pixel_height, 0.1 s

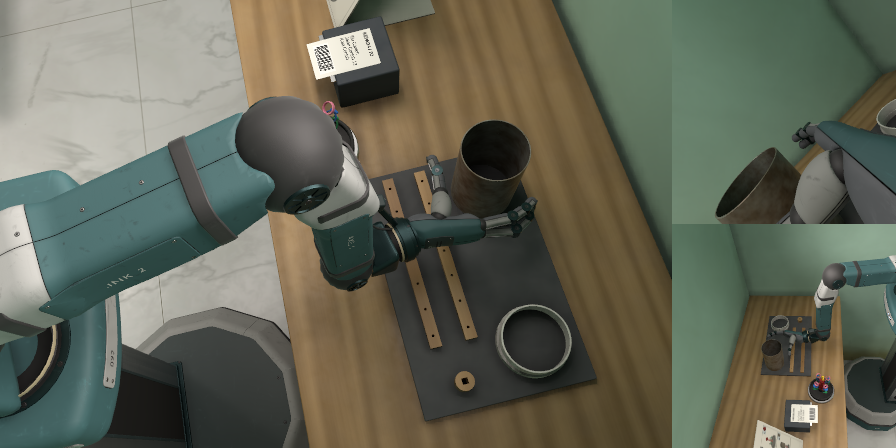R 149 816 378, 49 9 87, 87 0 -49, 96, tips 15 -31 112, 21 123 112, 4 125 113. Base. Camera 945, -8 93 36, 100 8 0

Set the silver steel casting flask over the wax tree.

R488165125500497500500t500503502i500496503m500496503 B500500500
